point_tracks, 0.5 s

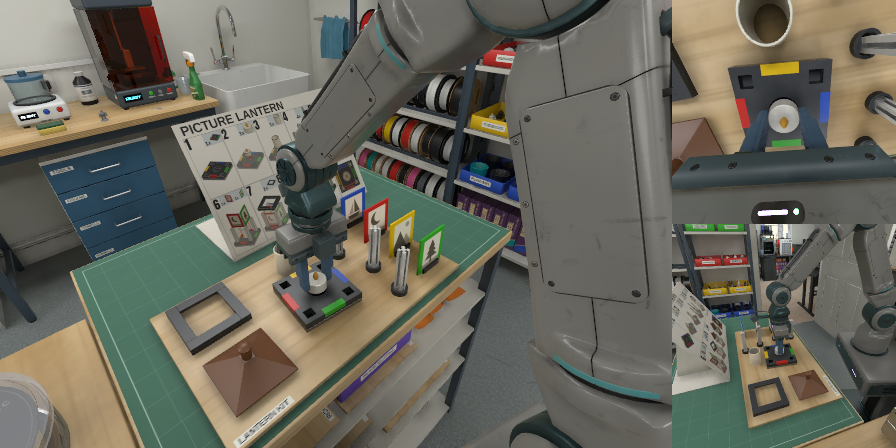R -36 96 625, 2 82 57, 80 -36 48, 36. Camera 492, -2 -82 -57
0: (310.4, 221.8, 0.557)
1: (301.5, 283.6, 0.612)
2: (327.5, 270.0, 0.639)

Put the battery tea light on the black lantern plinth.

0: (310.7, 227.5, 0.563)
1: (310.3, 283.6, 0.627)
2: (319.5, 278.8, 0.636)
